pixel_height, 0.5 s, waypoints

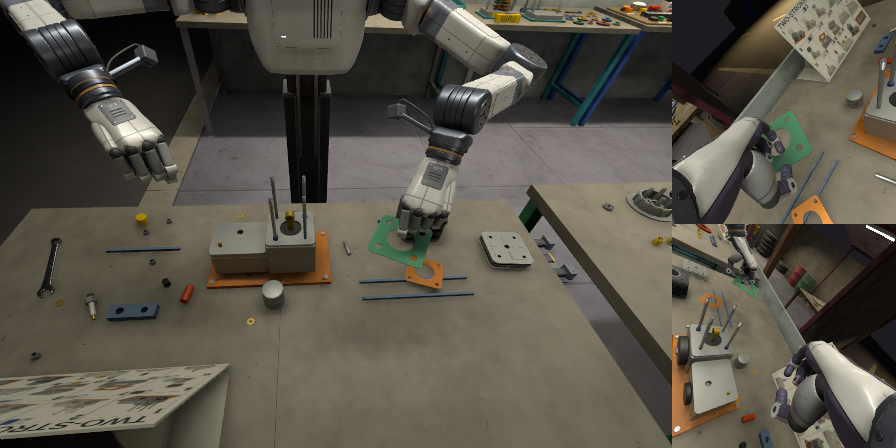R -275 353 426, 13 98 -12, 75 -17 -64, 10, tips 18 30 106, 18 65 108, 6 44 74, -10 40 66, -22 39 59. L 151 426 404, -5 100 2, 40 0 92, 9, tips 17 -30 107, 18 -63 108, 6 -45 62, -10 -42 56, -22 -42 51. Base. Camera 626, 3 72 69, 100 -5 0

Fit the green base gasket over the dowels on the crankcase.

R164180272500500500499t500500500i500500500m500500500l500500500 L351183267500569500491t500496498i501507497m500501501r500501501l501501501 B500500500
